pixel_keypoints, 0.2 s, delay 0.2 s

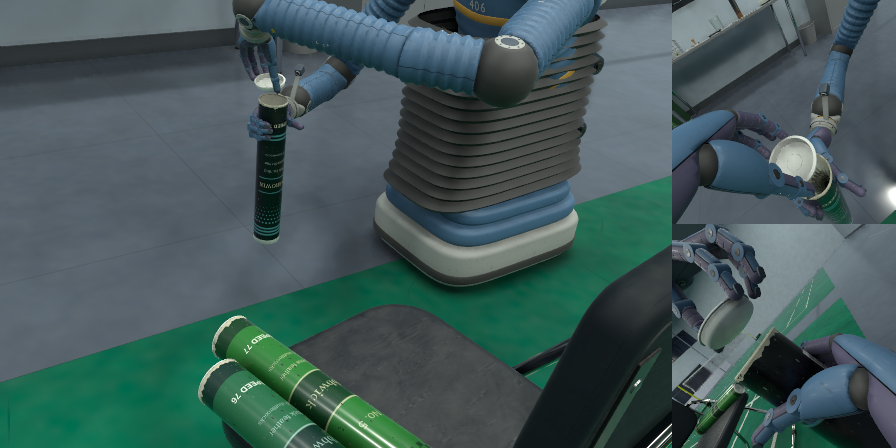R -120 -227 1529, 38 43 -82, -92 17 -34, 60, tips 9 6 144, 22 84 141, 7 77 142, -10 81 138. L -142 -313 1465, 18 75 64, 42 53 -74, 75, tips 19 -26 148, 24 -107 143, 6 -124 142, -11 -98 138. Camera 1080, 7 -86 -50

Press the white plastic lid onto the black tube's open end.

R432329500460350498434354502t502522501i499481498m500498499r499495500 L414198506434286502418269499t500498500i500503501r500500500
